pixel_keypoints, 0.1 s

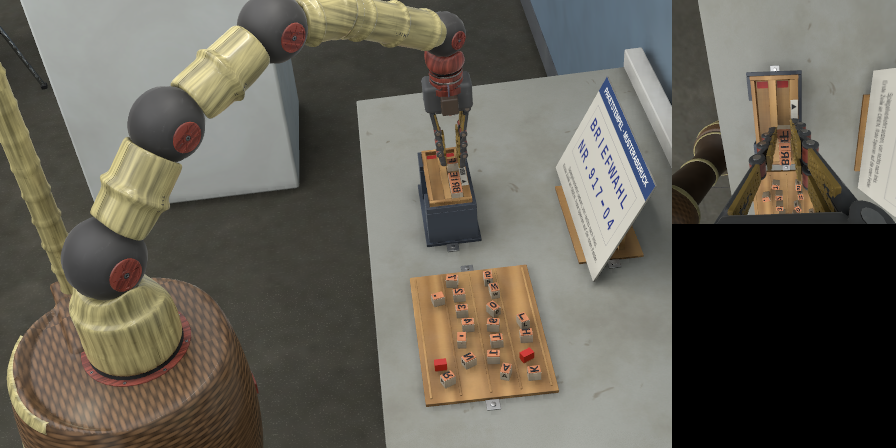R 232 -139 2040, 13 75 64, 99 -12 -5, 21. Camera 1385, -13 -75 -64

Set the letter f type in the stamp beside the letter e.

R611332505607406505623404505
